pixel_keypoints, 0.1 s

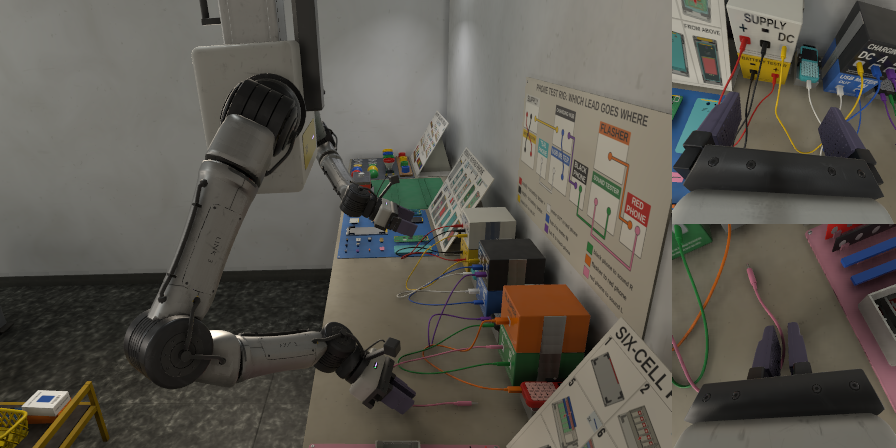R 132 338 897, 81 58 -1, -28 37 -88, 13. L 215 -3 1359, 92 37 8, -7 37 -93, 94. Base. Camera 681, -6 -93 -37

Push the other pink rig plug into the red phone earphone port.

R518697492569743493567760493 L535474500 B500500500
